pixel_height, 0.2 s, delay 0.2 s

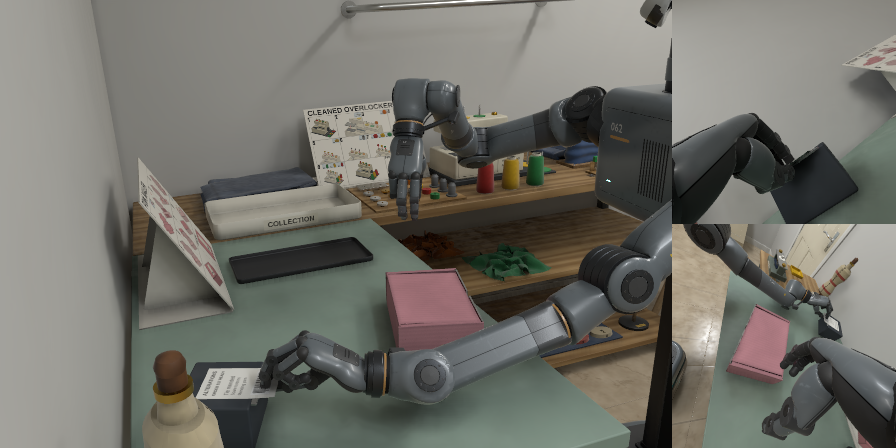R 141 380 1181, 5 98 18, -30 18 -93, 70, tips 16 3 124, 28 90 124, 6 90 125, -13 40 66. L -117 499 742, -85 53 4, 53 85 -3, 0, tips 17 -38 123, 24 -54 125, 6 -55 125, -13 -40 63. Base. Camera 581, -2 33 94, 100 5 0

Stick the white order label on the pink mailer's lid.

R412204197500500500501t500500500i500500500m500500500r500500500 L274378083500500499500t501491497i499507497m500507497r500500496 B500500500
